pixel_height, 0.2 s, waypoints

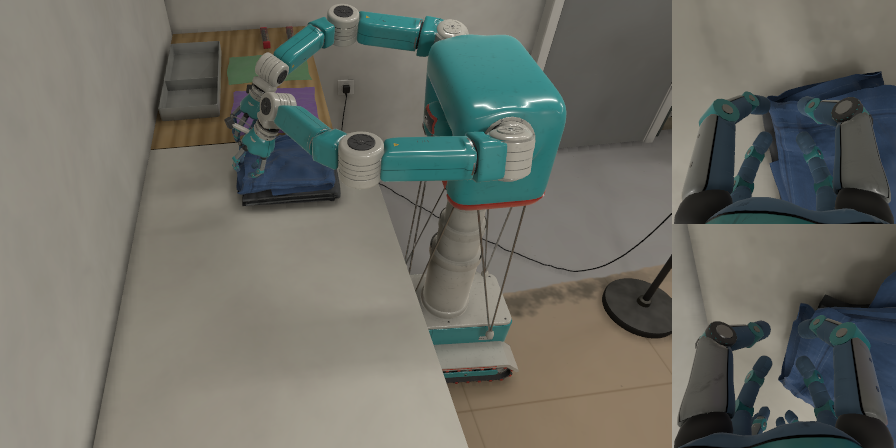R -268 818 1226, -46 88 -15, 82 34 -46, 38, tips 0 -26 123, 26 0 123, 0 26 123, -26 0 123. L -240 820 1084, -47 88 6, -54 -35 76, 38, tips 0 26 123, 26 0 123, 0 -26 123, -27 0 124. Base. Camera 946, 0 69 72, 100 0 0

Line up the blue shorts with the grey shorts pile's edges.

R243127150500500500501t500499500i500500500m500500500r500500500 L245159147500500500501t500501500i500500500m500500500r501500499
